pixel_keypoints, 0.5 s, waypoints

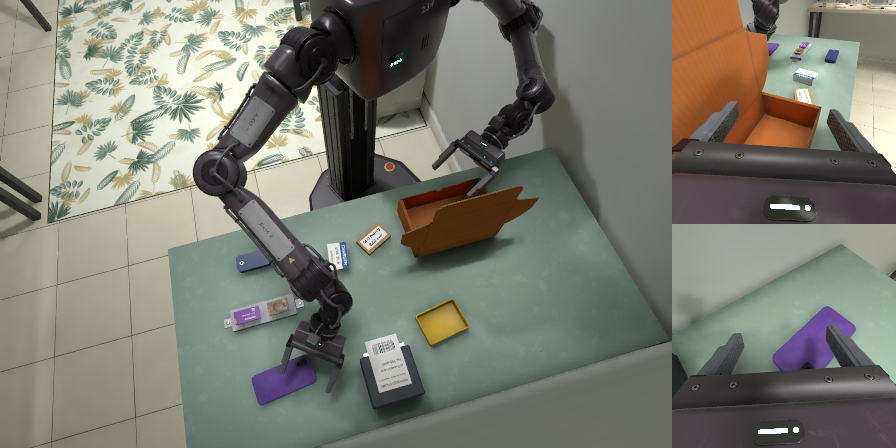R -68 351 949, -31 92 26, -94 -34 9, 102. L 296 -113 1041, -71 70 6, -59 -64 48, 110. Base. Camera 1070, -6 -43 -90

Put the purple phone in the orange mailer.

R489674486486754492447700516 L650381500598409500635455500
